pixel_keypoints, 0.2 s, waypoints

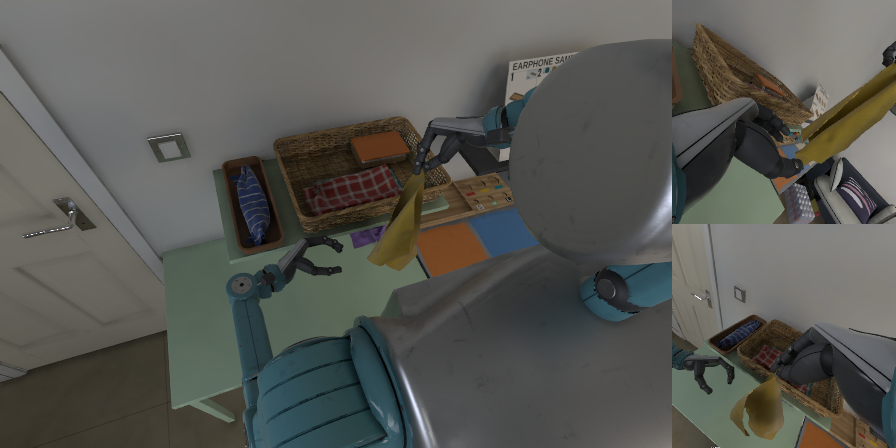R 160 -102 623, -42 67 61, -46 -74 49, 0, tips 13 48 123, 22 48 125, 5 51 126. L 1 81 783, 98 13 11, -4 81 -58, 42, tips 15 -19 125, 21 -76 125, 4 -76 125. Base. Camera 1095, 6 -58 -81

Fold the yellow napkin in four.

R623337488586428488578414492t505521490i496483491m500491495 L451535509501560508502531503t500496500i500502500m500502500 B500500500
